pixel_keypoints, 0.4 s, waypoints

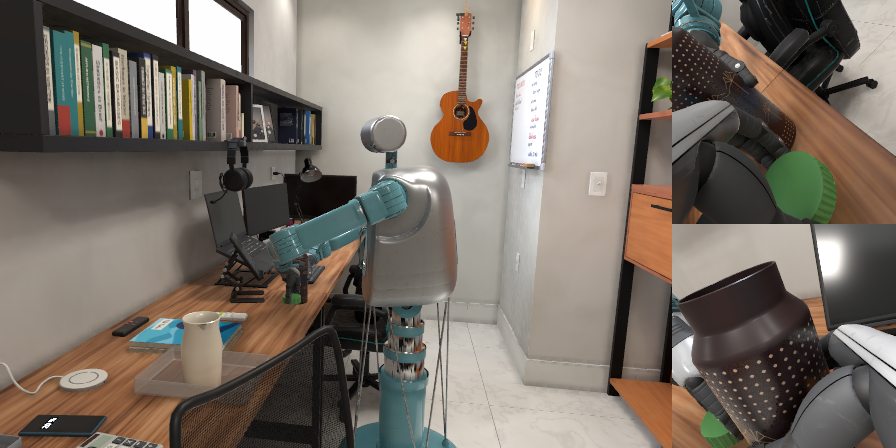R -145 204 1908, 8 60 -80, -99 0 -10, 69, tips 16 9 124, 21 96 127, 4 88 125. L -158 262 1810, -2 99 15, -24 14 -96, 59, tips 16 -8 125, 21 -82 125, 4 -82 126. Camera 1344, 2 -99 -15

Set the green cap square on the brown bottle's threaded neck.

R461548500471578500452578501t502535494i500485502m500486498 L456518492455570495457564489t501481498i500513499m500505499
